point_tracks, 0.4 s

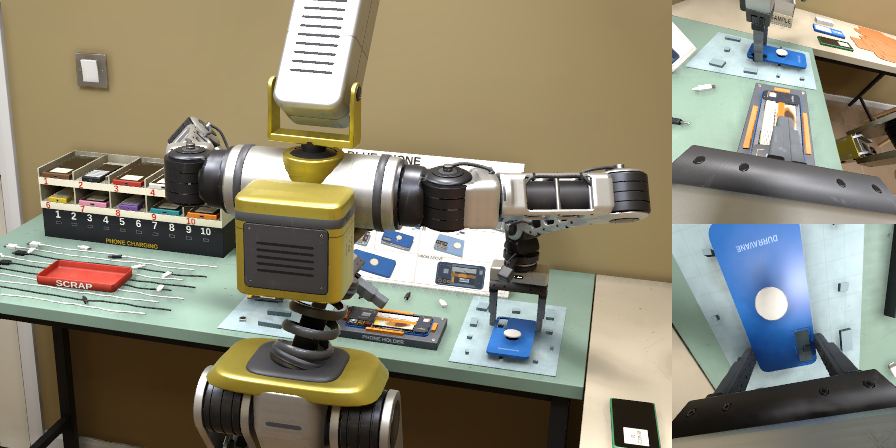R 361 196 1948, -1 94 34, -96 -10 26, 81. L 90 154 1943, 80 58 -12, -36 32 -88, 0. Base. Camera 871, 1 -94 -34
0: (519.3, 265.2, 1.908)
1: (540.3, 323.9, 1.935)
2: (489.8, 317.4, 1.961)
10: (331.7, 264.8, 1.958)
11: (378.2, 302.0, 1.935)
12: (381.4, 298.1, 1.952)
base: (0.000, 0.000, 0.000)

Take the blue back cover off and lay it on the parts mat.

0: (519.0, 268.1, 1.910)
1: (537.3, 326.3, 1.939)
2: (492.2, 320.5, 1.962)
10: (331.5, 264.9, 1.957)
11: (378.0, 302.0, 1.934)
12: (381.2, 298.2, 1.952)
